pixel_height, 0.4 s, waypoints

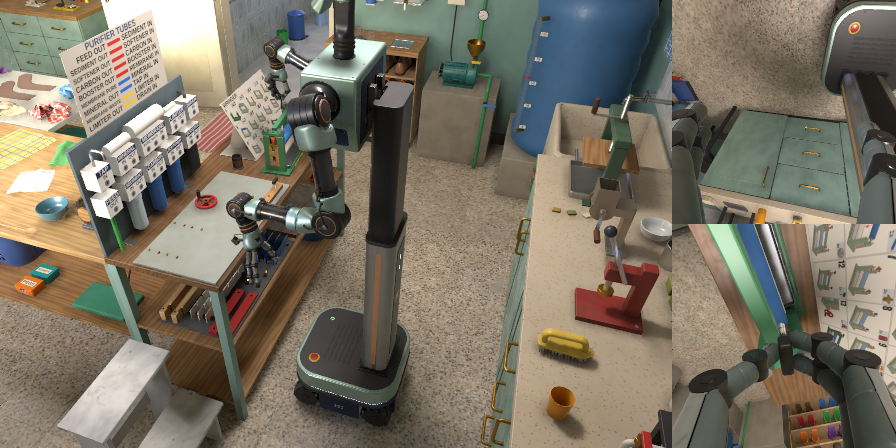R -254 1006 2184, 2 99 15, -86 -5 51, 7, tips 0 -11 145, 12 12 146, -12 14 146. L -248 1215 1293, 28 92 -28, 38 16 91, 126, tips 0 75 145, 12 -74 147, -12 -74 147. Base. Camera 1293, -1 62 78, 100 1 0

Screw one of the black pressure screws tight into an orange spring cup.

R279095288500500500493t500515493i500487495m500489496 L264269077500500500500 B495462500
